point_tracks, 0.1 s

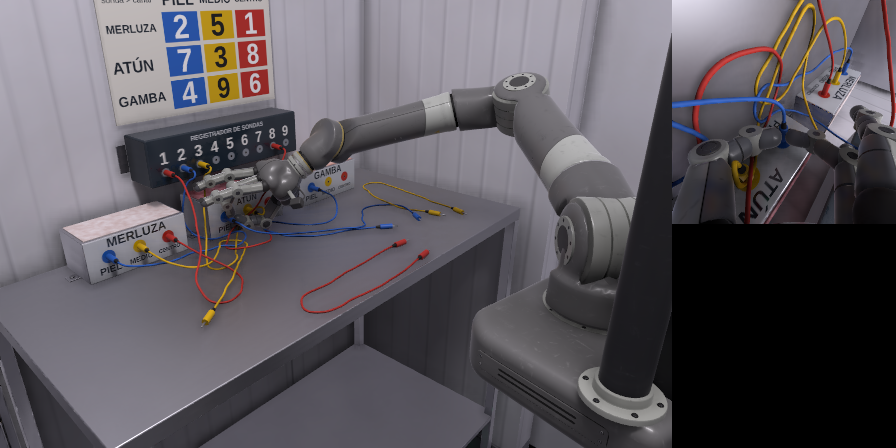R -229 -14 1152, -80 60 1, -44 -56 -71, 4, tips 0 -15 159, 30 95 177, 0 12 161, -30 94 177. Base. Camera 475, -2 -92 -39
0: (274.0, 183.6, 1.151)
1: (233.6, 219.7, 1.161)
2: (227.4, 213.6, 1.144)
3: (0.000, -0.015, 0.159)
4: (0.030, 0.095, 0.177)
5: (0.000, 0.012, 0.161)
6: (-0.030, 0.094, 0.177)
base: (0.000, 0.000, 0.000)

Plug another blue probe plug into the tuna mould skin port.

0: (272.6, 183.1, 1.155)
1: (231.8, 218.5, 1.164)
2: (226.6, 213.4, 1.150)
3: (0.000, 0.002, 0.148)
4: (0.030, 0.094, 0.177)
5: (0.000, -0.014, 0.143)
